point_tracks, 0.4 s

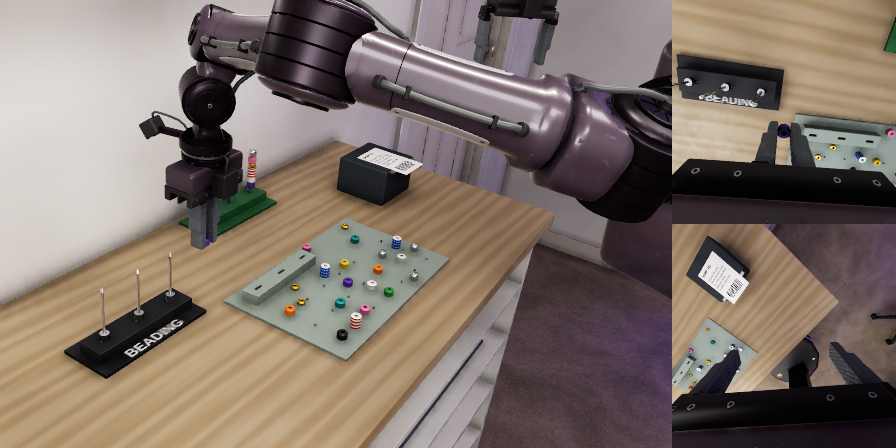R 313 -301 1267, -11 88 47, 97 -2 26, 110. L -187 17 1001, -11 87 48, 49 -37 79, 15. Base. Camera 1509, 11 -88 -47
0: (524.4, -13.8, 1.210)
1: (475.8, 53.8, 1.250)
2: (541.1, 56.7, 1.284)
10: (204.5, 157.6, 0.943)
11: (210.6, 230.5, 1.014)
12: (195.1, 239.9, 0.987)
base: (0.000, 0.000, 0.000)

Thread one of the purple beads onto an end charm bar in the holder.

0: (524.5, -13.9, 1.210)
1: (475.8, 53.6, 1.250)
2: (541.1, 56.6, 1.283)
10: (140.2, 162.2, 0.863)
11: (146.6, 242.8, 0.929)
12: (138.4, 249.9, 0.912)
